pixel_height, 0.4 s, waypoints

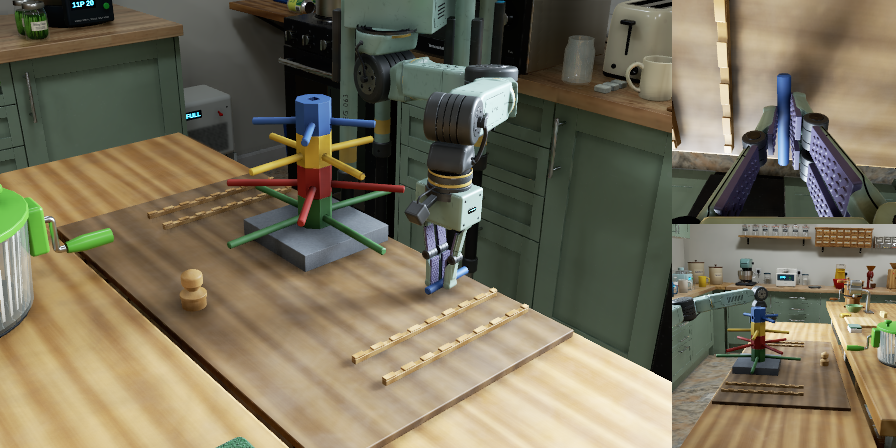R 159 578 1043, 0 100 0, -70 0 71, 11. Base. Camera 621, 0 43 90, 100 1 0

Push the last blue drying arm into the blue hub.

R437211132500539500495 B500500500
